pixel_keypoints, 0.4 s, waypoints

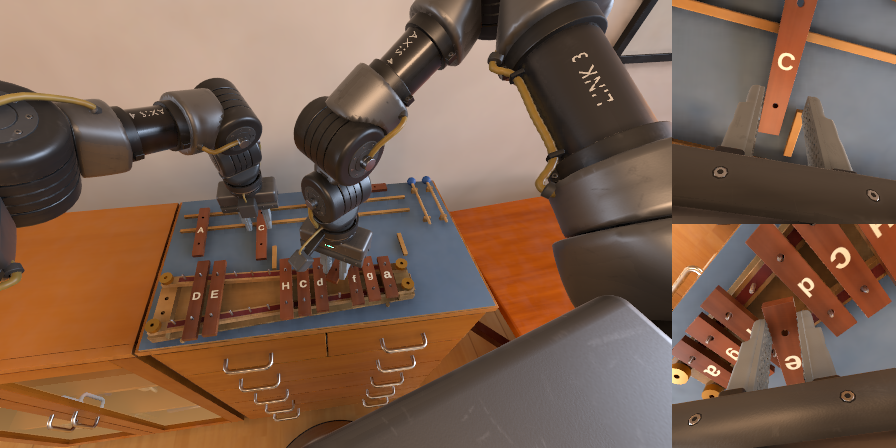R -1 87 559, -1 65 76, -92 -31 25, 23. L -175 -1 662, -1 60 80, 99 -11 9, 33. Base. Camera 1522, 0 -65 -76

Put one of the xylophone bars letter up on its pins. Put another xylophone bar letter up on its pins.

R504537458508593475497594453 L410448511434499510411503510 B500500500
